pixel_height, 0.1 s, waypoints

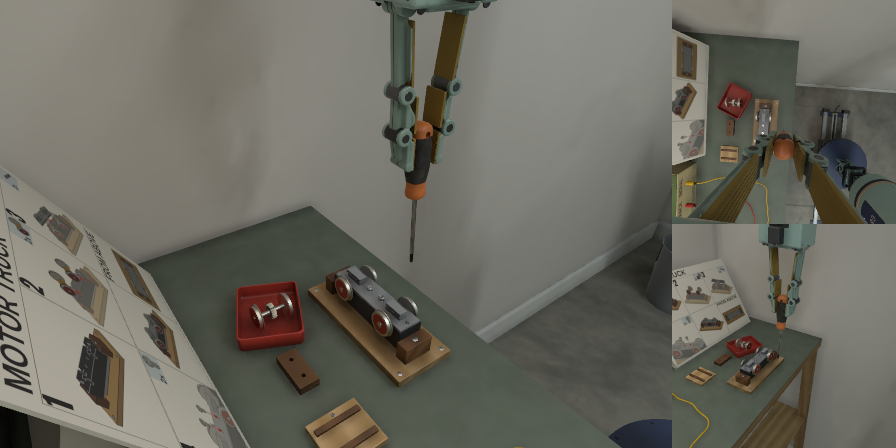R 102 228 540, 0 100 0, 86 0 52, 32. Camera 477, 0 54 84, 100 0 0

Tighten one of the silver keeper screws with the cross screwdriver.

R416145249500460500468
